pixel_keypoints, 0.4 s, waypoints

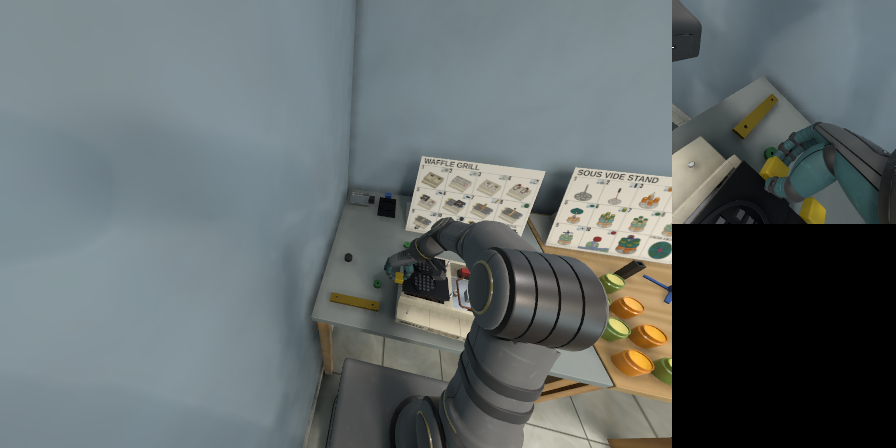R 190 159 680, 16 73 67, -94 -10 33, 20, tips 12 21 104, 21 54 105, 5 54 105. Base. Camera 694, 0 -70 -71

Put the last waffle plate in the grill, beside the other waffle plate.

R562540506565579509556577502t503525491i498490497m499489495
